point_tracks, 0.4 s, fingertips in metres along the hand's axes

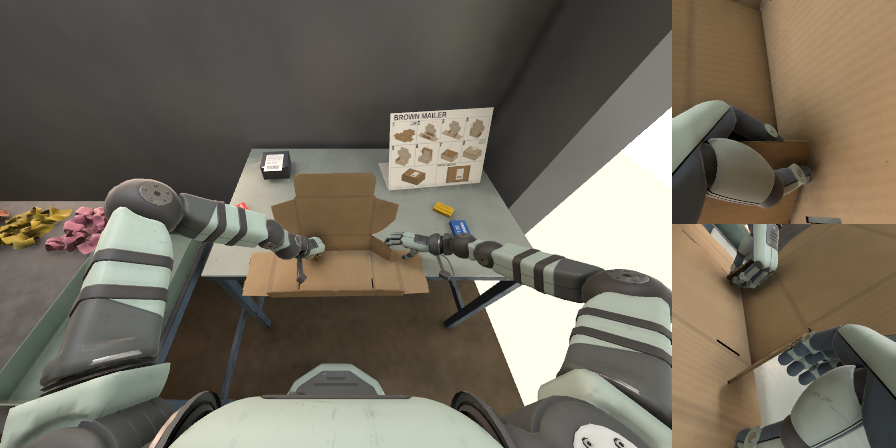R 197 90 742, -41 42 81, -83 -55 -14, 62, tips 12 3 104, 17 77 105, 4 76 105, -10 77 102. L -80 110 760, -24 47 85, -81 39 -44, 0, tips 15 -33 104, 17 -43 105, 4 -41 104, -10 -37 101. Base. Head 0 52. Camera 1464, 0 -61 -79
0: (420.8, 236.8, 0.645)
1: (404.2, 256.6, 0.748)
2: (384.8, 243.5, 0.736)
3 thumb: (0.012, 0.003, 0.104)
4 index: (0.017, 0.077, 0.105)
5 middle: (0.004, 0.076, 0.105)
6 ring: (-0.010, 0.077, 0.102)
10: (317.3, 241.5, 0.657)
11: (308.8, 256.9, 0.755)
12: (313.8, 254.2, 0.764)
13 thumb: (0.015, -0.033, 0.104)
14 index: (0.017, -0.043, 0.105)
15 middle: (0.004, -0.041, 0.104)
16 ring: (-0.010, -0.037, 0.101)
base: (0.000, 0.000, 0.000)
head: (0.001, 0.908)

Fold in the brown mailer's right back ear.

0: (408.0, 248.4, 0.615)
1: (393.0, 267.1, 0.718)
2: (373.7, 251.6, 0.713)
3 thumb: (0.013, 0.003, 0.104)
4 index: (0.017, 0.076, 0.106)
5 middle: (0.003, 0.077, 0.105)
10: (317.0, 242.8, 0.663)
11: (308.5, 258.3, 0.760)
12: (313.5, 255.7, 0.769)
13 thumb: (0.017, -0.061, 0.088)
14 index: (0.016, -0.026, 0.096)
15 middle: (0.004, -0.036, 0.101)
16 ring: (-0.010, -0.036, 0.100)
